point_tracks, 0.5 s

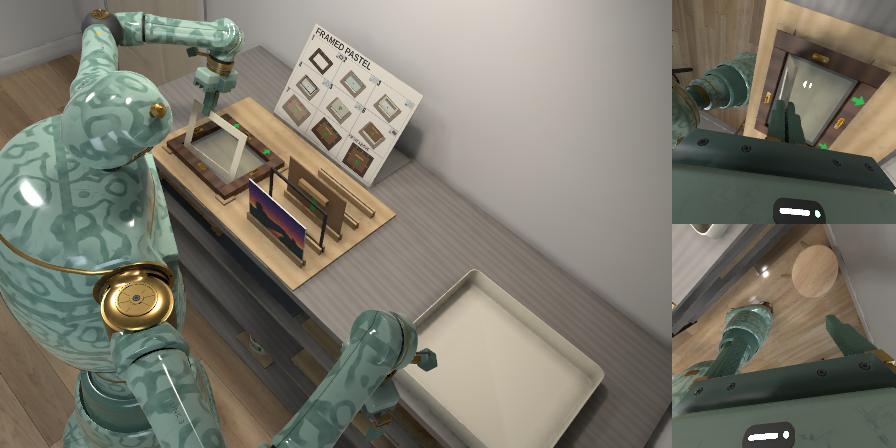R 36 288 924, -14 63 76, 37 75 -55, 110. L -345 -305 1521, -34 78 52, 55 -28 78, 2. Base. Camera 1162, 13 -64 -76
0: (370.5, 366.9, 0.832)
1: (342.1, 363.6, 0.960)
2: (373.2, 436.6, 0.888)
10: (217.5, 68.9, 1.458)
11: (210.1, 109.4, 1.529)
12: (204.3, 110.4, 1.512)
base: (0.000, 0.000, 0.000)

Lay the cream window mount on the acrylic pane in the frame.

0: (370.6, 367.0, 0.832)
1: (342.2, 363.6, 0.960)
2: (373.2, 436.6, 0.888)
10: (216.3, 71.8, 1.452)
11: (208.1, 111.8, 1.523)
12: (202.2, 112.5, 1.508)
